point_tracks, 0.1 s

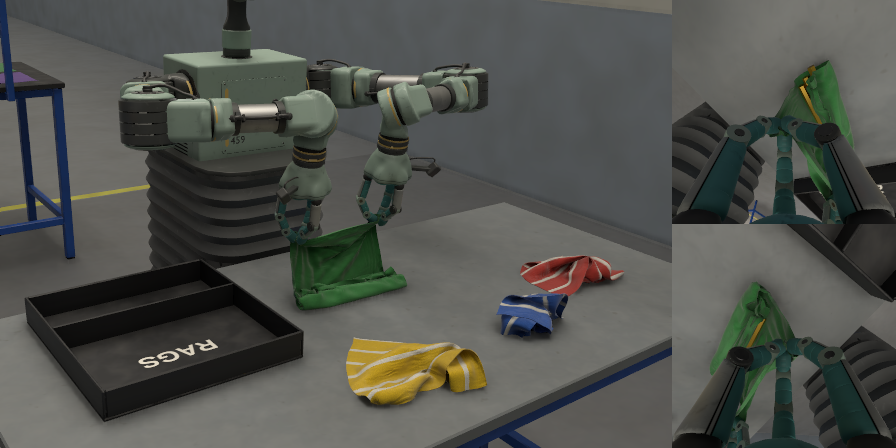R -68 22 1478, -13 89 44, -58 -43 69, 0, tips 0 -5 147, 7 7 147, -7 3 144. L 89 -11 1591, -12 89 45, 58 43 -69, 1, tips 0 4 146, 4 -8 146, -11 -5 143. Base. Camera 655, 4 -94 -34
0: (305.5, 176.0, 1.424)
1: (301.4, 237.0, 1.471)
2: (295.6, 232.3, 1.485)
3: (0.000, -0.005, 0.147)
4: (0.007, 0.007, 0.147)
5: (-0.007, 0.003, 0.144)
10: (388.5, 162.6, 1.537)
11: (382.5, 219.6, 1.584)
12: (376.2, 215.3, 1.598)
13: (0.000, 0.004, 0.146)
14: (0.004, -0.008, 0.146)
15: (-0.011, -0.005, 0.143)
base: (0.000, 0.000, 0.000)

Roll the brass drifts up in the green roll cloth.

0: (297.1, 174.3, 1.447)
1: (295.1, 236.8, 1.488)
2: (281.2, 223.9, 1.522)
3: (0.000, 0.020, 0.129)
4: (-0.024, -0.014, 0.119)
5: (0.019, -0.011, 0.123)
10: (379.4, 161.2, 1.560)
11: (375.4, 219.1, 1.603)
12: (361.8, 208.3, 1.634)
13: (0.000, -0.020, 0.128)
14: (-0.023, 0.013, 0.121)
15: (0.015, 0.008, 0.125)
